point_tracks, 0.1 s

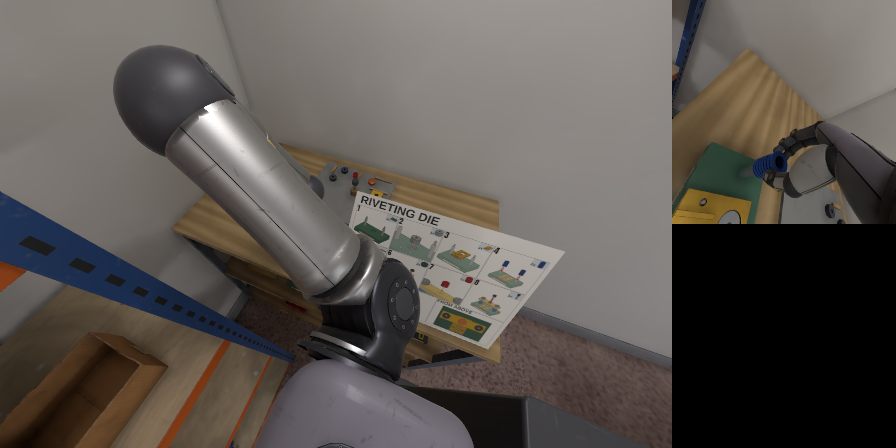R -137 -21 662, 0 56 83, -71 -58 40, 20, tips 13 22 104, 20 55 105, 5 55 105, -8 35 47. Base. Head -67 55. Camera 649, 0 -57 -82
0: (280.4, 187.9, 0.563)
1: (293.1, 219.7, 0.654)
2: (284.6, 212.1, 0.670)
3: (0.013, 0.022, 0.104)
4: (0.020, 0.055, 0.105)
5: (0.005, 0.055, 0.105)
6: (-0.008, 0.035, 0.047)
base: (0.000, 0.000, 0.000)
head: (-1.173, 0.965)

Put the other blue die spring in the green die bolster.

0: (282.2, 194.3, 0.581)
1: (292.8, 223.0, 0.676)
2: (287.5, 218.1, 0.686)
3: (0.014, 0.035, 0.101)
4: (0.019, 0.050, 0.104)
5: (0.005, 0.048, 0.102)
6: (-0.008, 0.035, 0.048)
